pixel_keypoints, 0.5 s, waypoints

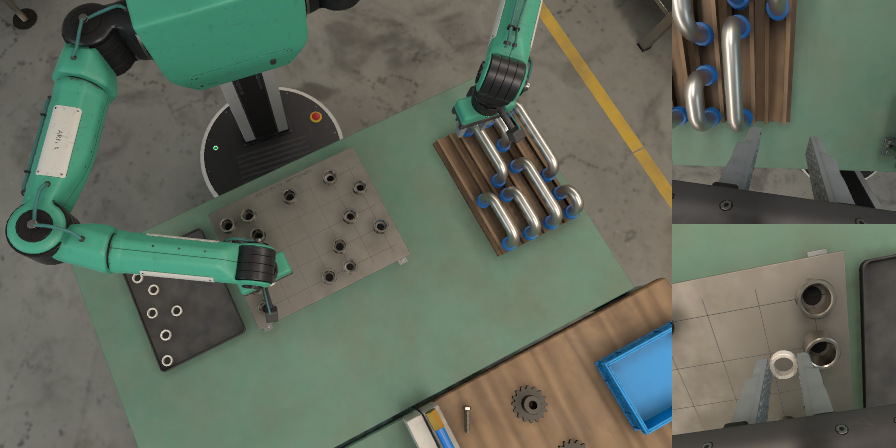R -151 126 1110, -1 23 97, -90 43 -11, 25. L 299 -213 1084, 0 24 97, -95 31 -7, 42. Base. Camera 2081, -1 -24 -97

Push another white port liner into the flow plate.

R481526513490537511475548512 L649317499 B500500500
